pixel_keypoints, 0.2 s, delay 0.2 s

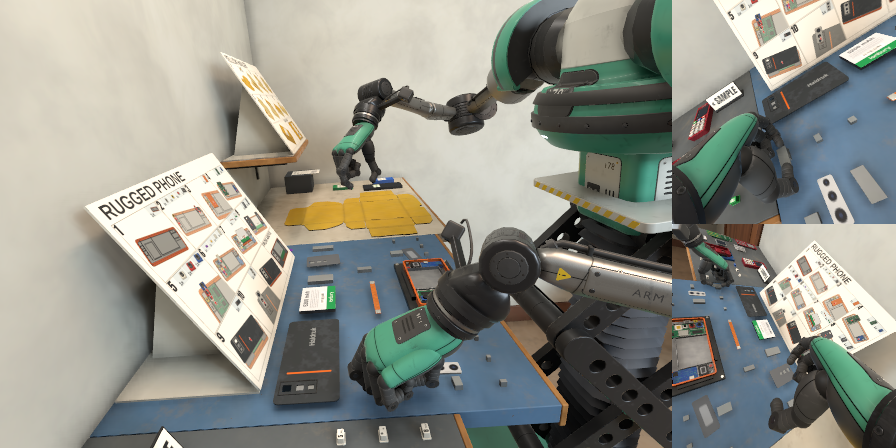R 58 -84 791, 19 96 21, -74 28 -61, 36, tips 15 12 112, 15 82 113, 7 44 74, -10 40 66, -22 39 59. L 74 205 445, 8 88 47, 100 -8 -2, 14, tips 17 -26 107, 18 -66 108, 6 -43 71, -10 -40 63, -21 -39 57. Base. Camera 349, -8 -94 -32

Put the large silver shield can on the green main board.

R515359500535437503515446498t500501500m500500500r500500500l500500500 L558614484566727486550729485t500498499i500504499m500500496r500499496l500499496 B500500500
